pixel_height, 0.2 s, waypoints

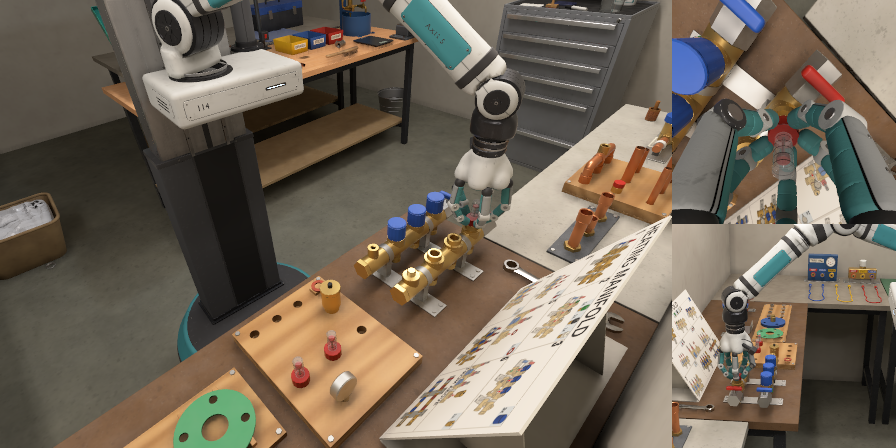R 260 491 644, 0 100 0, 50 0 -86, 25, tips 0 -22 146, 20 -8 145, 15 13 145, -8 18 145, -20 -2 145. Base. Camera 585, -3 61 79, 100 5 0

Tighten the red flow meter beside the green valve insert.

R473216094500502500501t500500499i500501500m499501500r499499500l499499500 B500500500
